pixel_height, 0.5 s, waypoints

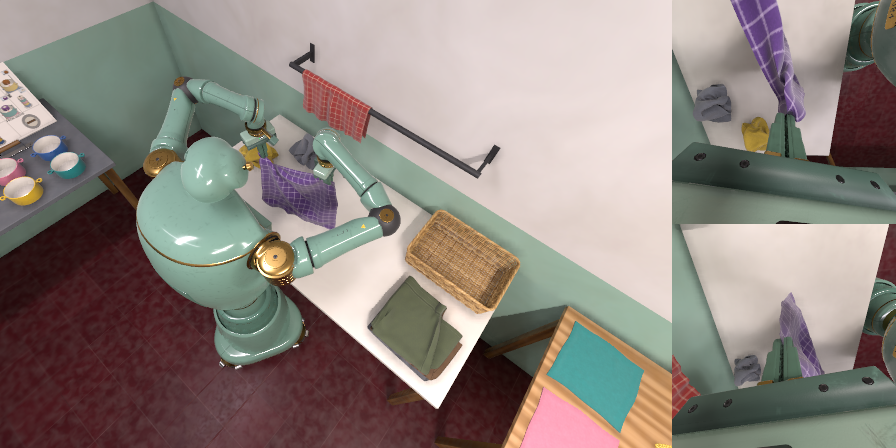R 30 931 736, 7 99 11, -51 13 -85, 2. L -214 927 846, 4 100 5, -82 6 -57, 2. Base. Camera 1288, 5 86 51, 100 -6 0

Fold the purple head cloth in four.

R322186378501538500501 L273143378502510496498 B500500500
